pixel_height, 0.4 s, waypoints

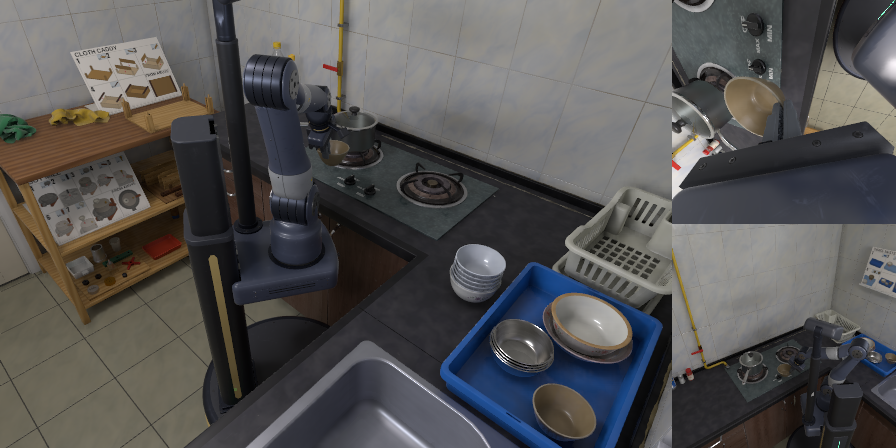R -15 639 1247, 13 92 36, -34 38 -86, 3. Base. Camera 818, 1 59 81, 100 -2 0

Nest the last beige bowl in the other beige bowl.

R367153225499538499497 B500500500
